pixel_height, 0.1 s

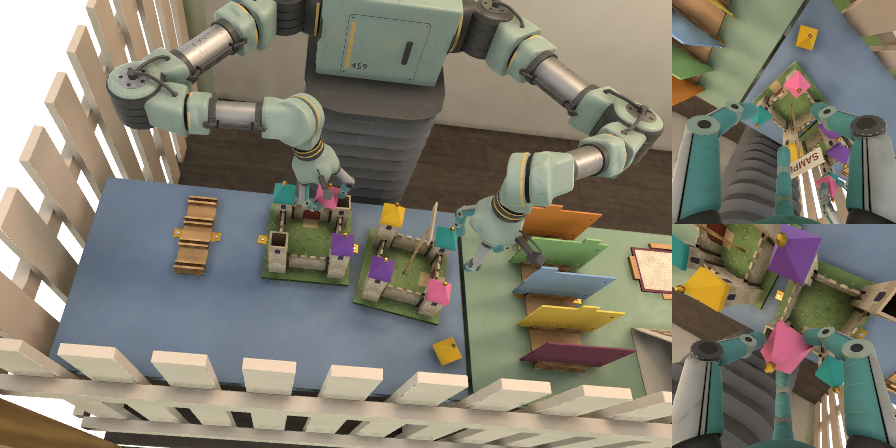R 87 932 592, 32 95 -3, -93 32 19, 50, tips 0 -32 145, 31 15 146, -30 15 146. L 366 841 431, 0 100 0, -43 0 -90, 68, tips 0 42 147, 36 -21 147, -36 -21 147. Base. Camera 1129, 10 87 48, 99 -11 0

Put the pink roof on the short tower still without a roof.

R344186176496486496486t500499500i495499499m505500499 L476247287500500500501t500500499i501500500m499500500 B500500500
